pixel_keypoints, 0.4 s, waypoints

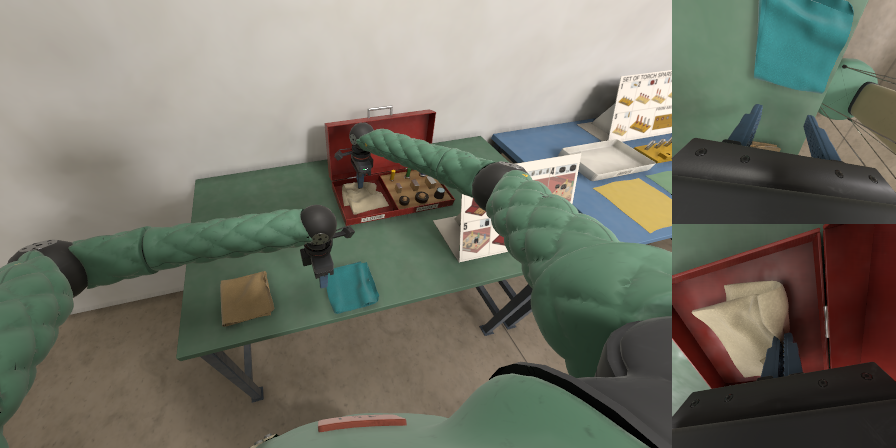R 96 -161 1125, 2 71 70, -25 -68 69, 3. L -43 137 777, -1 65 76, 28 73 -62, 59. Base. Head -14 49. Camera 795, 0 -65 -76

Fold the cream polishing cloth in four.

R529385431528428442527425435 L482534498487590499480555499 B500500500
